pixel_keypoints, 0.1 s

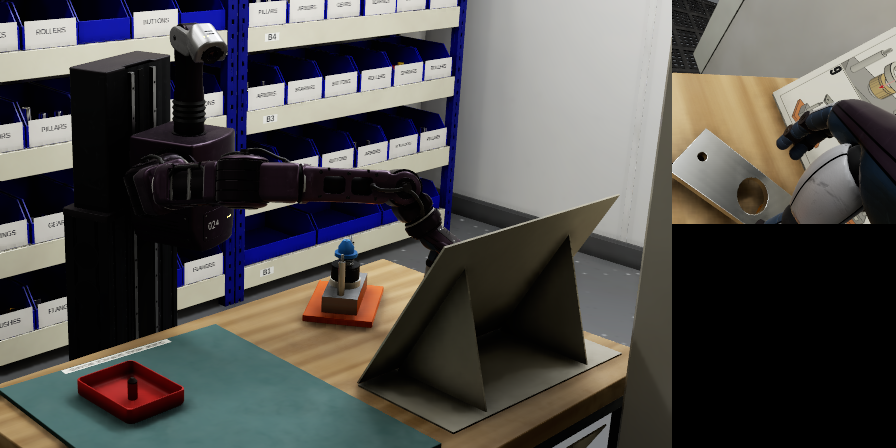R 198 111 1938, -4 95 31, 99 9 -14, 62, tips 13 2 105, 20 76 105, 5 77 105, -9 34 55, -18 33 50. Base. Camera 759, 4 -95 -31

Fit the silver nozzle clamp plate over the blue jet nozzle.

R618501501590596501634602501t500502500i500498500m500498500r500500500l500500500 B500500500
